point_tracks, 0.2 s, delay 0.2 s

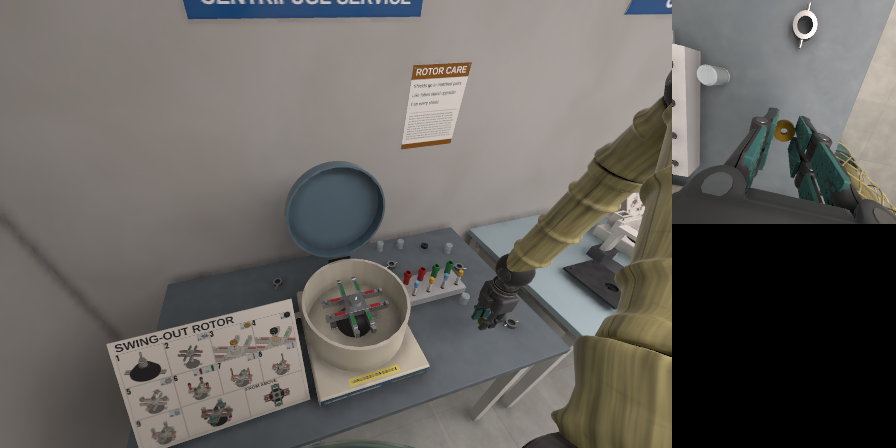R 464 298 846, 0 78 63, 20 61 -76, 24. Base. Camera 854, 0 -79 -62
0: (497.8, 294.8, 0.770)
1: (479.1, 312.2, 0.863)
2: (487.8, 324.7, 0.829)
base: (0.000, 0.000, 0.000)

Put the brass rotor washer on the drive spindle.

0: (473.0, 277.6, 0.744)
1: (457.3, 298.8, 0.832)
2: (463.5, 308.3, 0.806)
